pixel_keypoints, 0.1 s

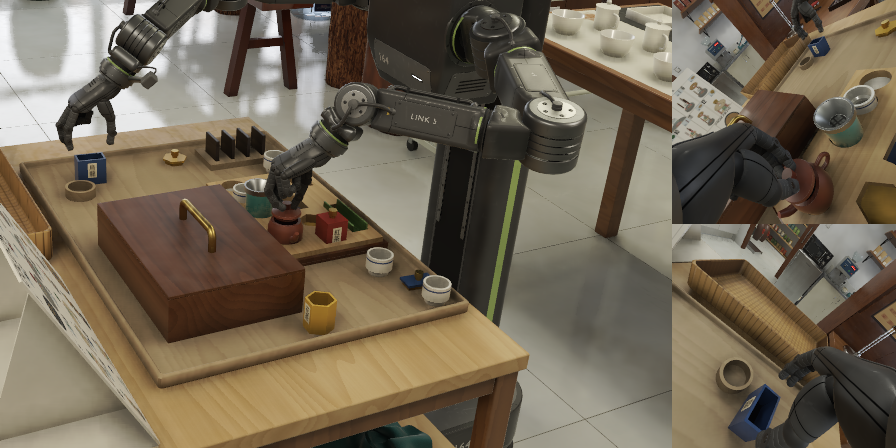R -435 -147 1787, -9 88 46, -90 12 -41, 59, tips 12 4 105, 20 75 106, 5 75 105, -8 34 55, -18 33 50. L -76 -34 1629, -9 88 46, 98 0 19, 7, tips 13 -31 104, 20 -51 105, 5 -50 104, -9 -35 47, -18 -35 43. Base. Camera 1614, 9 -88 -46

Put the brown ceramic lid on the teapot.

R253279500278372501230378499t500500500i500500500m500500500r500500500l500500500 L457367501458470500446470501t500493498i499504499m500503498r500500500l501501501 B500500500
